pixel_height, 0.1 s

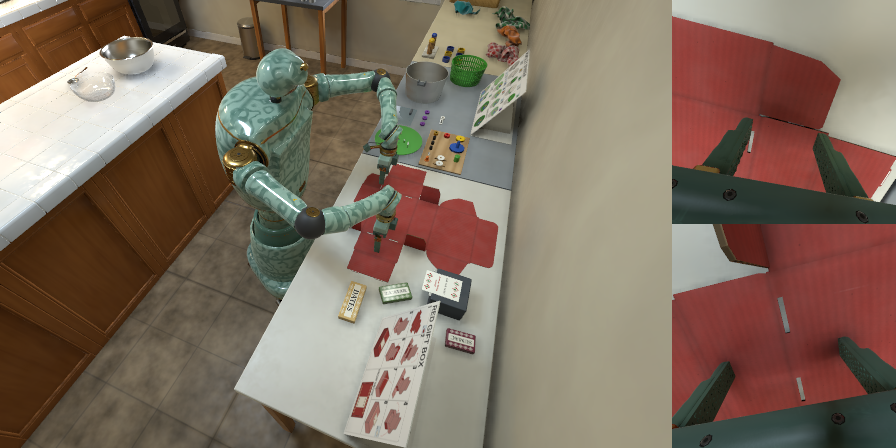R 163 1015 744, 1 100 0, 37 0 93, 109. L 196 988 1040, -2 100 -9, 37 9 93, 65. Base. Camera 1030, -1 78 62, 100 1 0

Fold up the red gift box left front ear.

R380238000500500501501 L379175023503500500500 B500500500
